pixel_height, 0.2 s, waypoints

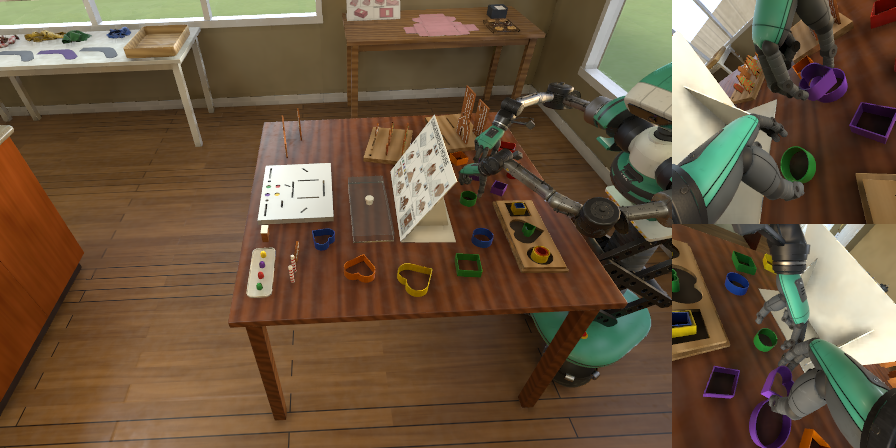R 557 926 1337, 1 100 -2, -82 -1 -57, 43, tips 15 18 124, 24 76 126, 6 76 125, -10 42 56, -22 41 51. L 486 968 1233, 0 100 1, 42 0 -91, 74, tips 15 -2 124, 24 -91 125, 6 -91 125, -10 -40 66, -21 -39 60. Base. Camera 1033, -2 68 73, 100 3 0

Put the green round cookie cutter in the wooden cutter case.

R484162107500500500485t501511499i499494499m500495499r500500500l501499501 L470188062500500500499t500500500i500500500m500500500r500500500l500500500 B500500500
